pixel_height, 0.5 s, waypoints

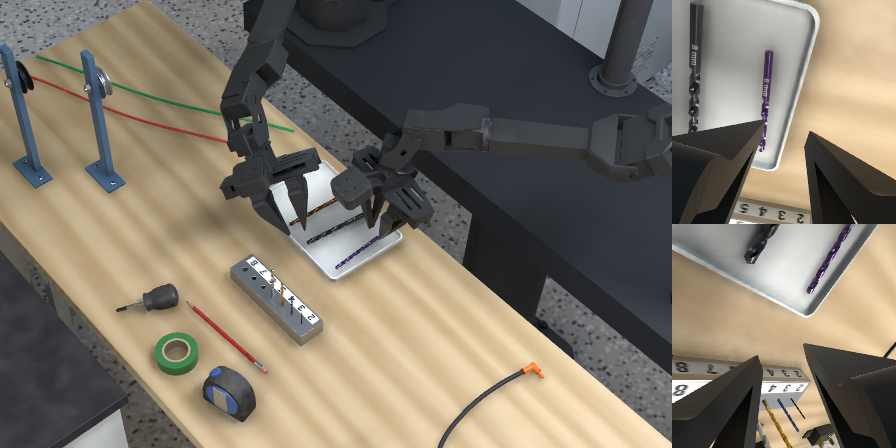R -21 1304 1076, 40 80 -45, 91 -42 6, 24. L 104 1313 1082, -21 97 -9, 59 5 -81, 24. Camera 1383, 3 77 64, 100 -3 0

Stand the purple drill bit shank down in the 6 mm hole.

R293225079500500501500 L377221050503491491503
